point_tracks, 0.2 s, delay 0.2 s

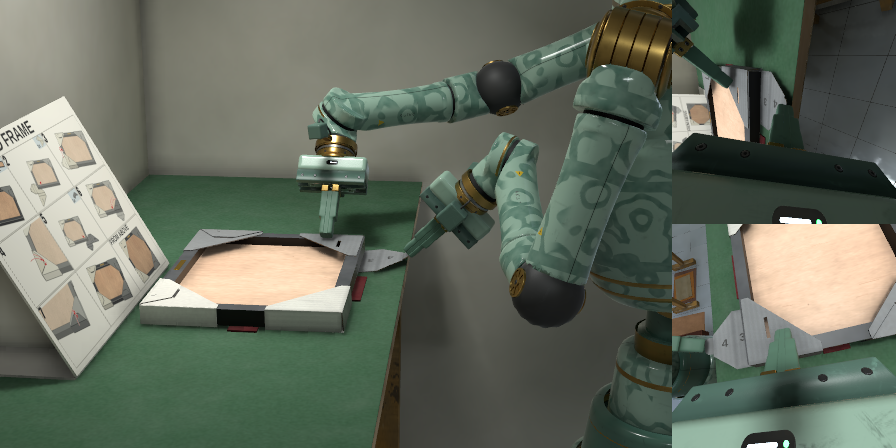R -15 8 1780, -11 91 -40, -99 -5 15, 0. L 121 36 1744, -66 61 43, 68 74 0, 0. Base. Camera 570, 0 -96 -29
0: (333.7, 161.0, 1.829)
1: (331.9, 228.2, 1.779)
2: (319.5, 227.6, 1.782)
10: (468.0, 198.7, 1.692)
11: (417.2, 251.1, 1.744)
12: (408.6, 241.6, 1.744)
base: (0.000, 0.000, 0.000)

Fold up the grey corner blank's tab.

0: (333.8, 162.9, 1.829)
1: (332.4, 230.3, 1.779)
2: (320.0, 229.8, 1.782)
10: (457.3, 199.8, 1.694)
11: (406.9, 252.1, 1.746)
12: (398.2, 242.7, 1.746)
